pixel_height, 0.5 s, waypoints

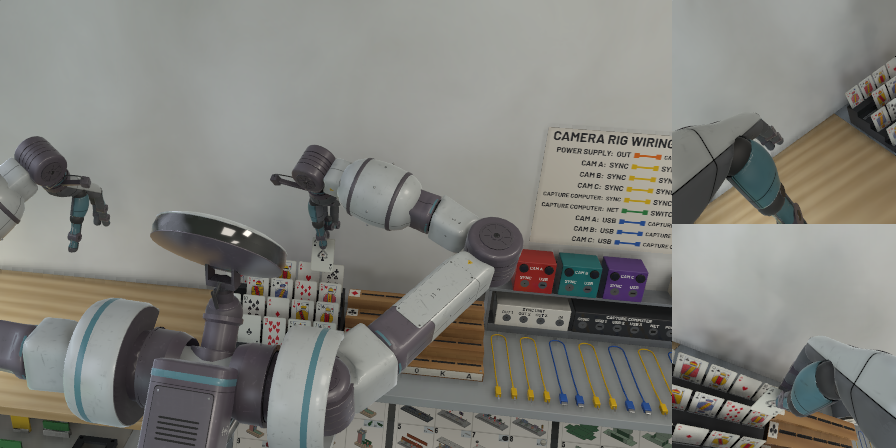R 2 858 1672, 4 99 -10, 35 9 93, 0, tips 21 51 154, 25 68 155, 9 54 86. L -563 812 1586, 0 100 0, -20 0 -98, 119, tips 21 14 152, 30 -130 154, 6 -130 154. Camera 1117, 2 44 90, 100 -4 0

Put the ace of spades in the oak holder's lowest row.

R396269213494501502500t501504499i501495499m500500500 L087231305500500500500
